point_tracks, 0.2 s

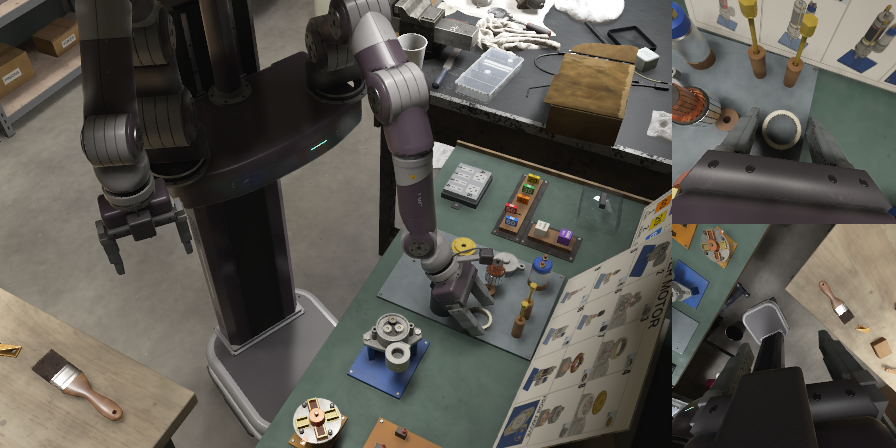R -280 44 1021, 3 68 73, -93 29 -23, 94. L 286 180 1318, 60 70 39, -39 68 -62, 67. Base. Camera 1119, -4 -68 -73
0: (132.1, 195.9, 0.934)
1: (188.5, 240.7, 1.034)
2: (114.7, 263.1, 1.008)
10: (447.6, 273.4, 1.270)
11: (474.0, 331.2, 1.291)
12: (485.3, 297.5, 1.345)
base: (0.000, 0.000, 0.000)

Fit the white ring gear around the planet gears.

0: (132.1, 196.0, 0.933)
1: (188.6, 240.7, 1.034)
2: (114.7, 263.2, 1.008)
10: (447.4, 273.6, 1.271)
11: (474.9, 328.1, 1.296)
12: (484.0, 300.9, 1.340)
